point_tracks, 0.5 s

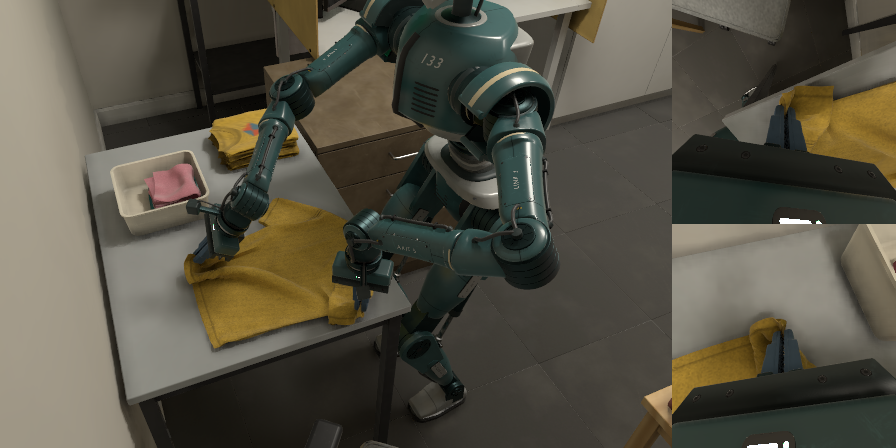R -297 69 1307, -61 55 58, -22 -81 54, 4. L 52 162 1223, 0 73 68, -97 -18 19, 3. Base. Camera 988, 0 -73 -68
0: (226.5, 224.9, 1.238)
1: (199.2, 259.5, 1.301)
2: (198.1, 250.4, 1.314)
10: (362.1, 262.3, 1.140)
11: (354.8, 301.5, 1.225)
12: (365.9, 303.8, 1.220)
base: (0.000, 0.000, 0.000)

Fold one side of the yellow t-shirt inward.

0: (211.7, 203.5, 1.277)
1: (193.4, 245.8, 1.335)
2: (191.6, 239.0, 1.348)
10: (362.8, 263.8, 1.138)
11: (355.7, 303.0, 1.222)
12: (366.8, 305.2, 1.218)
